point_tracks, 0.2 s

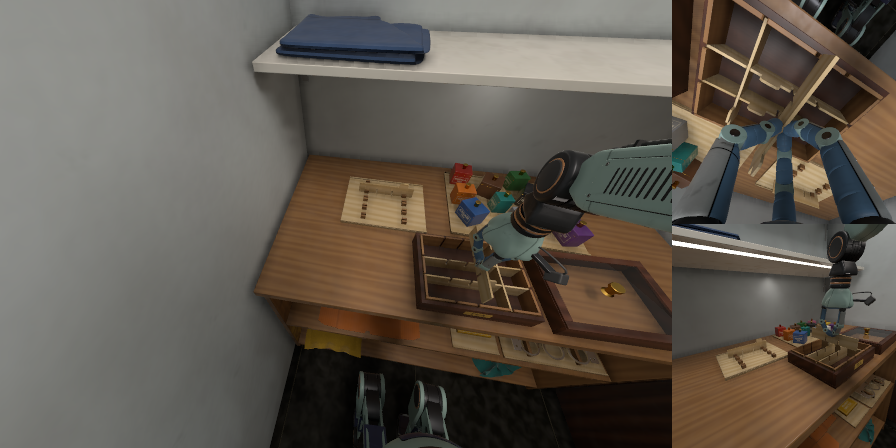R 335 81 511, 3 54 84, -99 -13 12, 0, tips 0 -10 146, 5 4 145, -6 4 145. Base. Camera 565, 0 -62 -78
0: (516.1, 231.7, 0.410)
1: (486.5, 259.0, 0.509)
2: (477.2, 257.8, 0.512)
3: (0.000, -0.010, 0.146)
4: (0.005, 0.004, 0.145)
5: (-0.006, 0.004, 0.145)
base: (0.000, 0.000, 0.000)

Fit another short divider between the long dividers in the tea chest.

0: (516.2, 233.6, 0.408)
1: (490.9, 259.2, 0.509)
2: (471.9, 257.2, 0.513)
3: (0.000, 0.011, 0.132)
4: (-0.020, -0.012, 0.123)
5: (0.018, -0.011, 0.124)
